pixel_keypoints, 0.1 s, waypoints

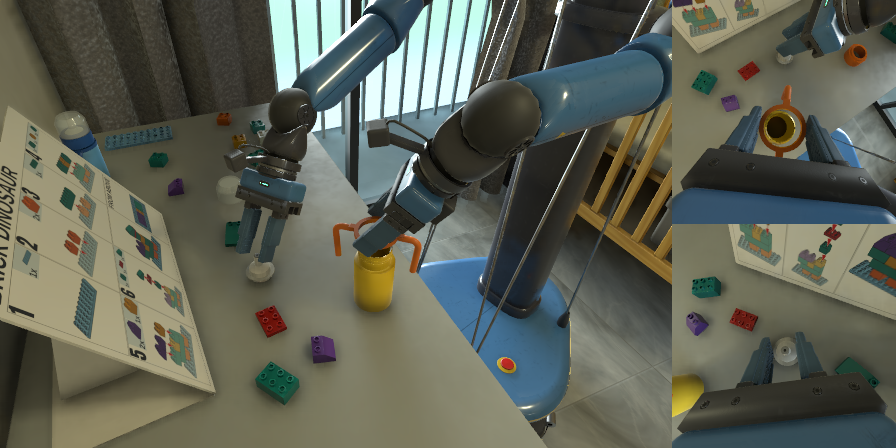R -129 42 692, -28 95 11, -87 -30 39, 33. L 51 5 594, -52 50 69, 33 -63 70, 61. Base. Camera 533, -2 -77 -64

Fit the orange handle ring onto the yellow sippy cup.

R439440509432555508406538508 L592456539542502527528554532 B500499500
